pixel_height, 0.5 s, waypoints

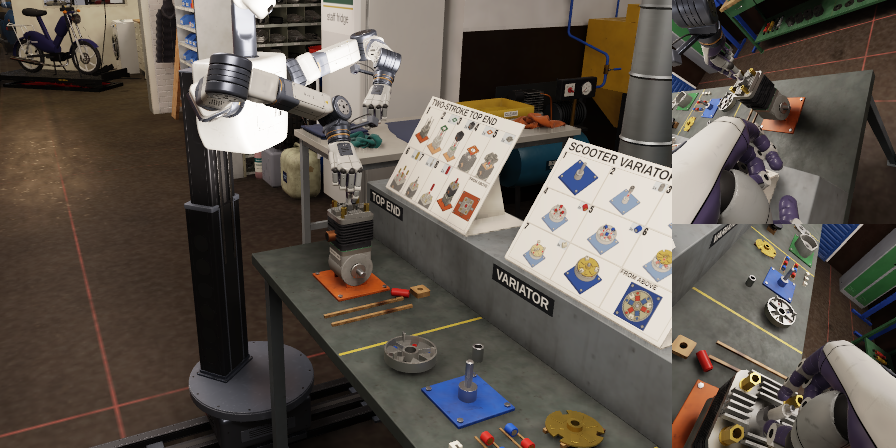R 35 541 1579, -1 100 1, 29 1 -96, 11, tips 16 29 124, 15 67 125, 7 43 66, -10 41 60, -22 40 54. L 106 466 1997, -1 100 0, 36 0 93, 15, tips 17 -26 106, 17 -68 107, 7 -43 74, -10 -40 66, -22 -40 59. Base. Camera 787, 0 36 93, 100 1 0

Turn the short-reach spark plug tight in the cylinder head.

R350194248499377499500t500499500i499499500m500500507r500501505l501499504 L370128322500500500499t500500500i500500500m500500500r500500500l500500500 B500500500
